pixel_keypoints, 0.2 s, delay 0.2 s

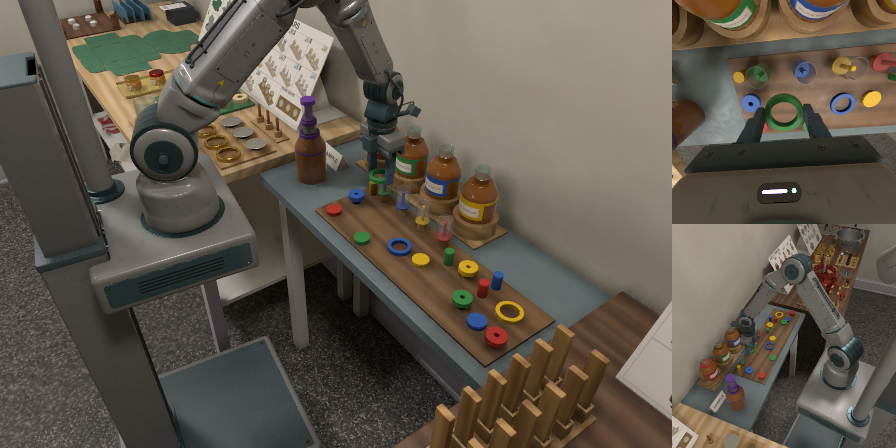R 108 -122 1273, 3 79 62, 56 50 -66, 54. Base. Camera 816, -2 -79 -61

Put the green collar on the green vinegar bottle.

R563298511552359508569375514 B500500500
